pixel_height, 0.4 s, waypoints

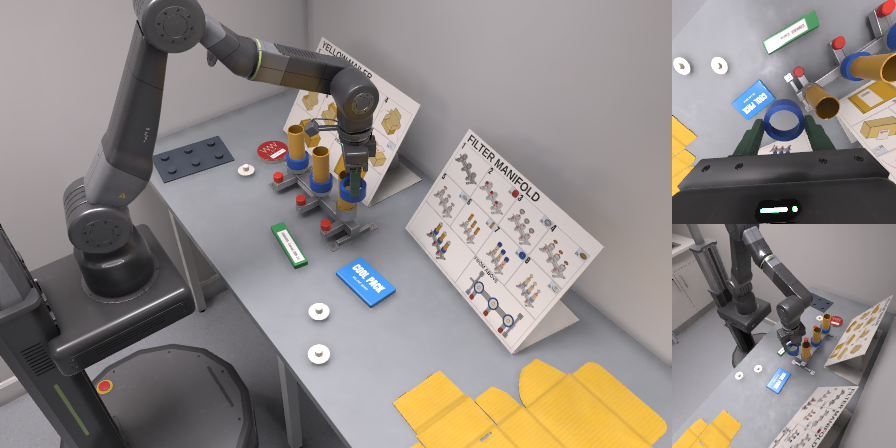R 39 858 978, 0 100 0, -10 0 100, 58. Base. Camera 1087, 0 71 70, 100 0 0

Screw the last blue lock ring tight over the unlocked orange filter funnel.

R346156242501475500498 B500500500
